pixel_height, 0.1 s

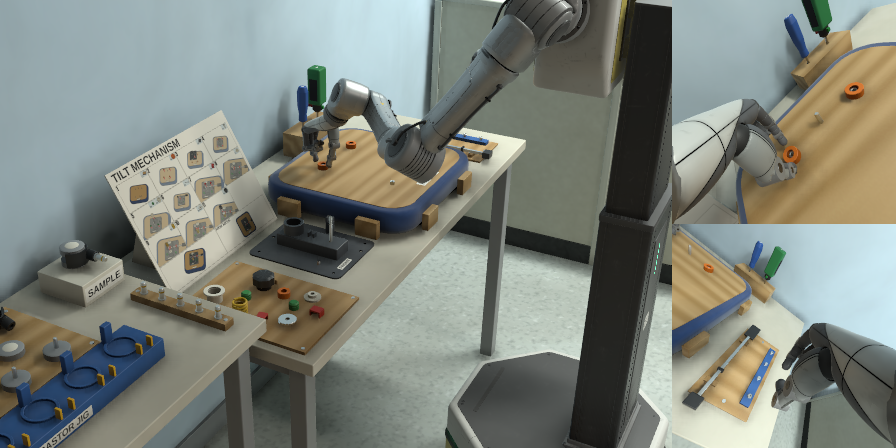R 416 945 2553, 0 100 0, -88 0 48, 7, tips 17 34 123, 18 68 124, 7 47 80, -11 43 71. L -40 1027 2247, 0 100 0, 72 0 -69, 18, tips 15 -27 134, 16 -75 135, 7 -46 77, -11 -44 70. Base. Camera 1116, 0 48 88, 100 0 0

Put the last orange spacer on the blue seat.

R484086170t500500499i500499500m500500499r499500500 L321155100500500500499t500500500i500501500m500500502r500501501 B500500500
